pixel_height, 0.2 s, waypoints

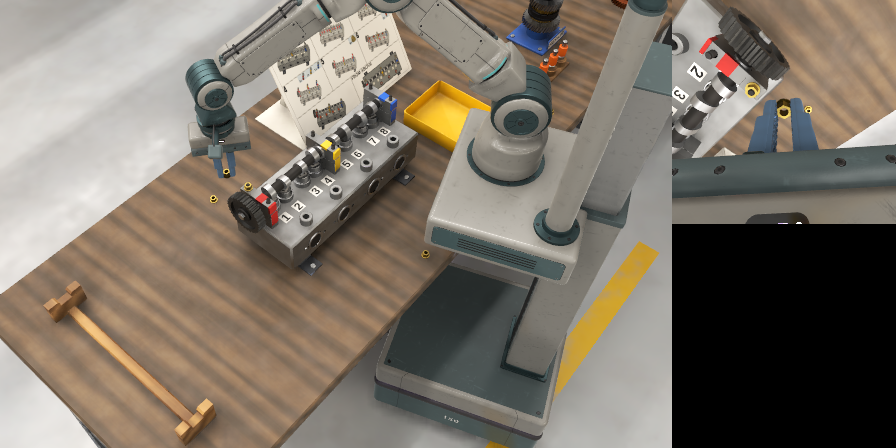R -219 1066 947, 1 100 0, -98 1 -17, 12. Base. Camera 1312, 0 80 61, 100 0 0

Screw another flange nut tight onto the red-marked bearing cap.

R244169256500426500495 B500500500
